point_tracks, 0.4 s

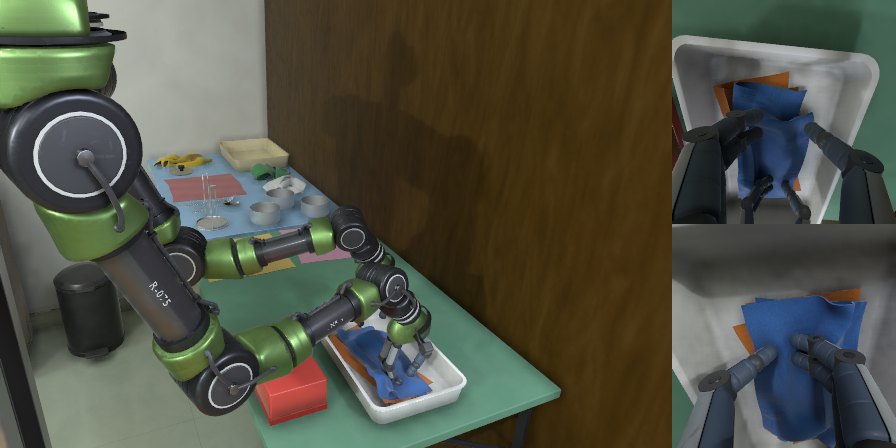R 139 305 1059, -4 92 40, -92 12 -38, 15, tips 0 -17 145, 12 15 146, -12 15 146. L 79 207 1173, -6 92 39, 92 -11 39, 45, tips 0 31 146, 12 -30 146, -12 -31 147. Base. Camera 1523, 3 -92 -40
0: (408.5, 322.7, 1.011)
1: (410.0, 369.8, 1.066)
2: (395.3, 373.7, 1.053)
3: (0.000, -0.017, 0.145)
4: (0.012, 0.015, 0.146)
5: (-0.012, 0.015, 0.146)
10: (374.5, 267.1, 1.126)
11: (382.4, 311.5, 1.185)
12: (357.1, 316.5, 1.160)
13: (0.000, 0.031, 0.146)
14: (0.012, -0.030, 0.146)
15: (-0.012, -0.031, 0.147)
base: (0.000, 0.000, 0.000)

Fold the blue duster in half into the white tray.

0: (408.5, 323.6, 1.012)
1: (410.4, 370.6, 1.066)
2: (395.0, 374.7, 1.052)
3: (0.000, -0.018, 0.145)
4: (0.012, 0.016, 0.147)
10: (374.6, 267.2, 1.124)
11: (385.0, 311.0, 1.186)
12: (355.5, 317.1, 1.157)
13: (0.000, 0.039, 0.146)
14: (0.012, -0.038, 0.146)
15: (-0.012, -0.039, 0.147)
